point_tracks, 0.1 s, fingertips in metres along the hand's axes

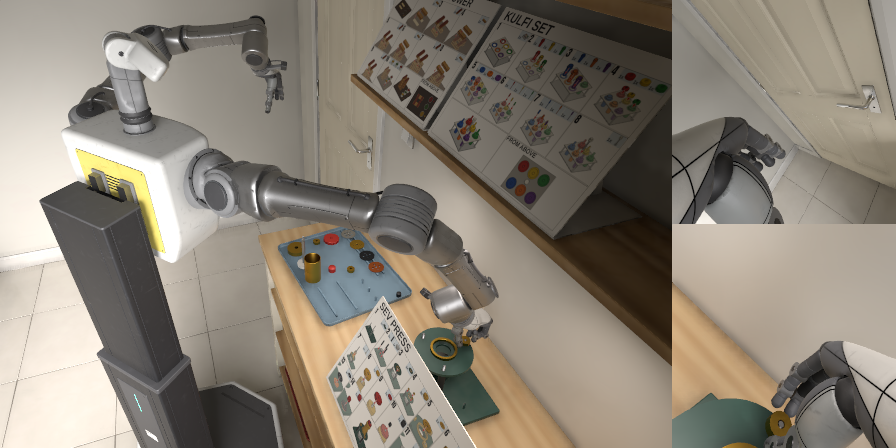R 345 305 1223, 0 81 59, 86 -30 41, 28, tips 15 29 135, 26 73 136, 7 72 135, -11 43 71. L -209 -414 1573, -1 81 59, -16 58 -80, 104, tips 9 10 133, 25 -112 135, 6 -113 135, -11 -113 131. Base. Camera 1083, 1 -81 -59
0: (472.9, 306.1, 1.153)
1: (458.1, 341.4, 1.214)
2: (471.6, 334.2, 1.233)
3 thumb: (0.015, 0.029, 0.135)
4 index: (0.026, 0.073, 0.136)
5 middle: (0.007, 0.072, 0.135)
6 ring: (-0.011, 0.043, 0.071)
10: (271.2, 66.5, 1.502)
11: (268.8, 108.8, 1.524)
12: (278.5, 95.3, 1.623)
13 thumb: (0.009, 0.010, 0.133)
14 index: (0.025, -0.112, 0.135)
15 middle: (0.006, -0.113, 0.135)
16 ring: (-0.011, -0.113, 0.131)
base: (0.000, 0.000, 0.000)

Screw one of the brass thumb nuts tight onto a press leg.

0: (473.1, 306.2, 1.151)
1: (458.0, 341.6, 1.212)
2: (471.7, 334.2, 1.232)
3 thumb: (0.014, 0.027, 0.135)
6 ring: (-0.011, 0.044, 0.070)
10: (271.2, 66.5, 1.503)
11: (268.8, 108.8, 1.524)
12: (278.5, 95.4, 1.623)
